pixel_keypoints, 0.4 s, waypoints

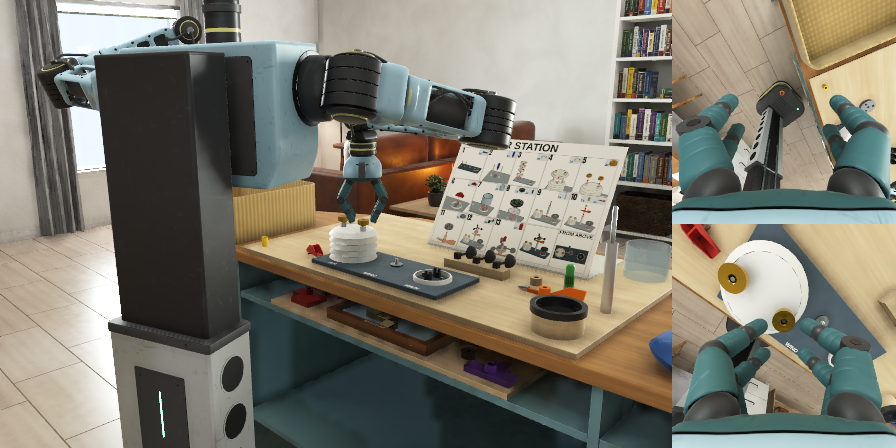R 60 -20 1344, 2 97 24, 100 0 -8, 33, tips 19 -24 131, 19 24 131, -19 24 131, -19 -24 131. L -354 -248 1500, 2 97 24, 94 -10 32, 94, tips 19 55 131, 19 -55 131, -19 -55 131, -19 55 131. Base. Camera 1292, -2 -97 -23

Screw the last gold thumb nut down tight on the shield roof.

R533404507528487491537481522t500500500i500501500m500500500r500500500 L354276500382349501332352499t500501500i500500499r500500500 B500500500
